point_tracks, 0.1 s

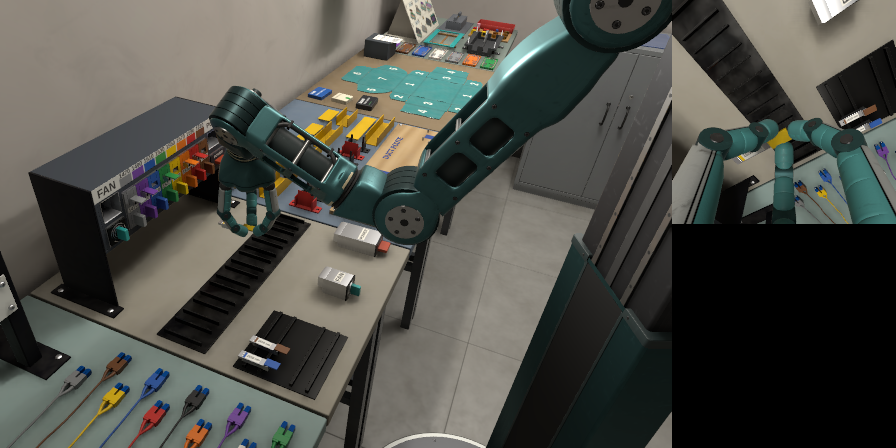R -148 3 891, -5 83 56, 7 57 -82, 13, tips 0 -15 153, 12 7 152, -13 7 153. Base. Camera 684, 7 -81 -58
0: (246.5, 163.4, 0.823)
1: (250.6, 219.5, 0.904)
2: (249.4, 230.1, 0.878)
3: (0.000, -0.015, 0.153)
4: (0.012, 0.007, 0.152)
5: (-0.013, 0.007, 0.153)
base: (0.000, 0.000, 0.000)

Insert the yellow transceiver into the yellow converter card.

0: (234.1, 139.1, 0.839)
1: (237.4, 197.7, 0.915)
2: (236.7, 203.9, 0.899)
3: (0.000, -0.010, 0.150)
4: (0.009, 0.005, 0.150)
5: (-0.008, 0.003, 0.150)
